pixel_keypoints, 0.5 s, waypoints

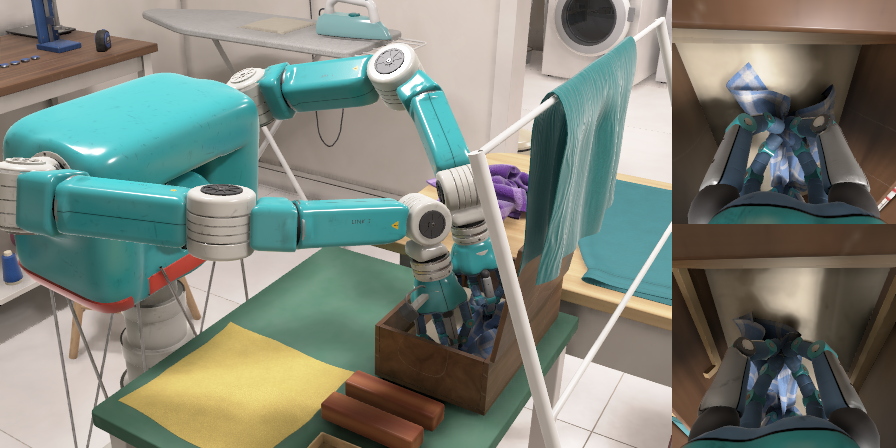R 174 190 1222, 23 92 31, -18 -27 95, 7, tips 0 -12 122, 7 0 120, 0 9 120, -7 0 119. L 247 141 1320, 22 93 28, 96 -26 11, 5, tips 0 9 121, 8 0 117, 0 -9 117, -10 0 118. Base. Camera 737, -1 -90 -44

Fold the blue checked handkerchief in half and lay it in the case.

R595582503614691504611683499t500520486i476500479m500474479r525500480 L633531502654627501643633501t500481487i481500487m500520486r521500485 B500500500
